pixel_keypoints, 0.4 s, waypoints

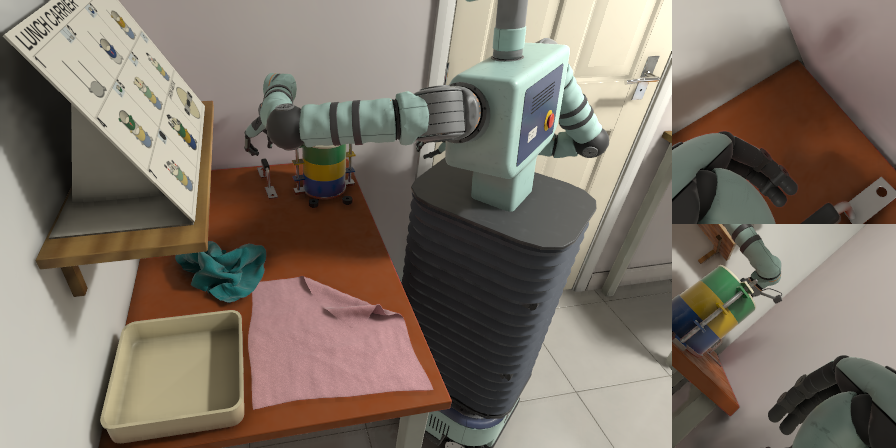R 277 -230 1513, -72 52 45, -69 -62 -38, 22, tips 13 22 105, 18 56 106, 4 56 105. L -211 -219 1365, 15 58 80, 92 -38 10, 28, tips 12 -19 104, 17 -60 105, 4 -60 105. Base. Camera 753, 1 -80 -59

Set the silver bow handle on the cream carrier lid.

R617357500588397499582387501t500500500i499500499m500500500 L416363523434403521421411522t500500500i500500500m500500500
